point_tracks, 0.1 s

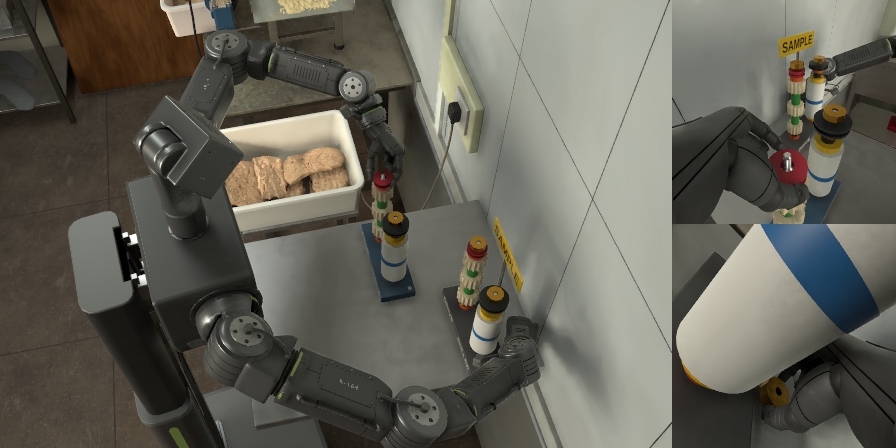R 381 249 1601, 18 43 89, 17 -90 40, 17, tips 12 19 105, 12 59 106, 5 37 62, -9 34 55, -18 33 50. L 99 -97 1588, -19 94 29, -93 -26 24, 22, tips 13 -16 104, 12 -64 105, 6 -38 53, -9 -36 47, -19 -35 43. Base. Camera 1476, -4 -59 -81
0: (514.5, 321.7, 1.494)
1: (511.9, 347.5, 1.593)
2: (513.2, 331.0, 1.608)
3: (0.012, 0.019, 0.105)
4: (0.012, 0.059, 0.106)
5: (0.005, 0.037, 0.062)
6: (-0.009, 0.034, 0.055)
7: (-0.018, 0.033, 0.050)
10: (393.4, 122.4, 1.552)
11: (372.0, 175.0, 1.593)
12: (391.0, 179.9, 1.583)
13: (0.013, -0.016, 0.104)
14: (0.012, -0.064, 0.105)
15: (0.006, -0.038, 0.053)
16: (-0.009, -0.036, 0.047)
17: (-0.019, -0.035, 0.043)
base: (0.000, 0.000, 0.000)

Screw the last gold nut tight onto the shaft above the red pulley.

0: (514.6, 321.9, 1.495)
1: (512.2, 344.0, 1.597)
2: (513.0, 334.6, 1.606)
3: (0.013, 0.025, 0.103)
4: (0.014, 0.052, 0.104)
5: (0.005, 0.037, 0.061)
6: (-0.009, 0.034, 0.054)
7: (-0.017, 0.033, 0.049)
10: (394.0, 120.1, 1.553)
11: (372.1, 172.6, 1.594)
12: (392.1, 177.9, 1.583)
13: (0.013, -0.014, 0.105)
14: (0.012, -0.066, 0.105)
